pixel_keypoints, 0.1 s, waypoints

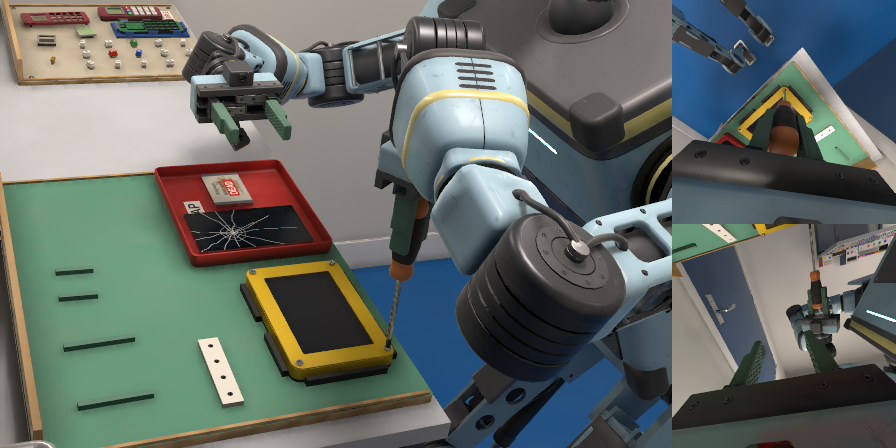R -95 -114 1120, 37 53 -77, 92 -10 37, 56. L 80 12 997, -11 85 52, -56 38 -74, 29. Base. Camera 708, 13 -85 -52

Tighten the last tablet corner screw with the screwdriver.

R396300500393364500452358500 L590359496569514508577502487 B500500500
